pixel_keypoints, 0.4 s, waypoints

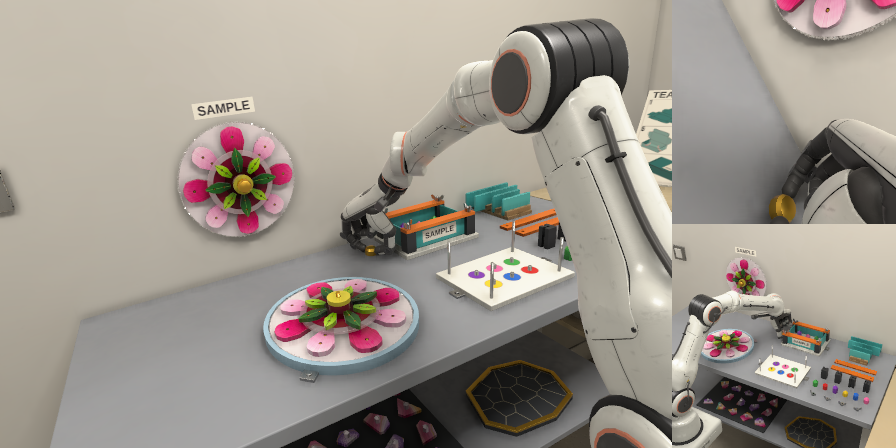R 89 70 1010, 23 84 49, -80 -13 59, 11, tips 25 43 155, 25 88 156, 9 62 94, -14 58 83, -31 58 75. Base. Camera 426, -11 -93 -34

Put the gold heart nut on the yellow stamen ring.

R519461437533529444526527438t501507498i501493497m500502496r499502497l500501498 B500500500
